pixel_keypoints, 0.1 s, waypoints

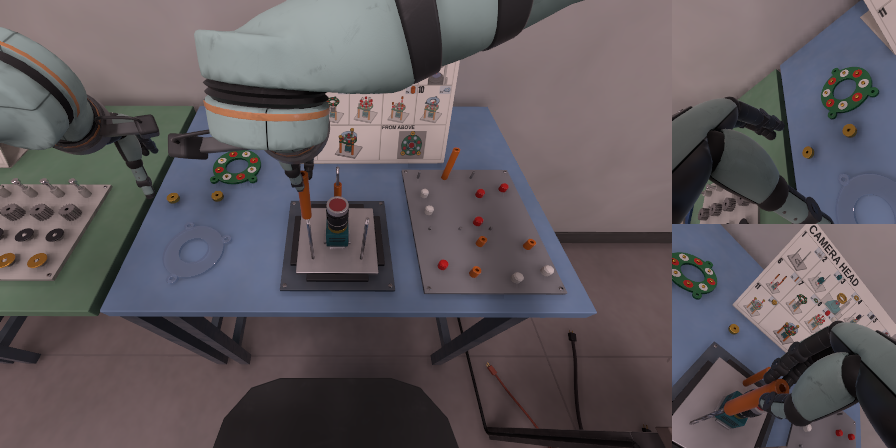R -47 -63 376, -1 58 82, 9 -81 58, 8, tips 13 27 104, 21 46 105, 5 49 105. L -285 -84 429, 0 58 82, 34 77 -54, 81, tips 13 10 103, 18 -89 104, 3 -90 105. Base. Head 0 48. Camera 508, 0 -58 -82

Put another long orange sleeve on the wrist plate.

R455311526465442527467426514t500509498i499496498m501495497 L259304499313451500314386500 B500500500 E498495
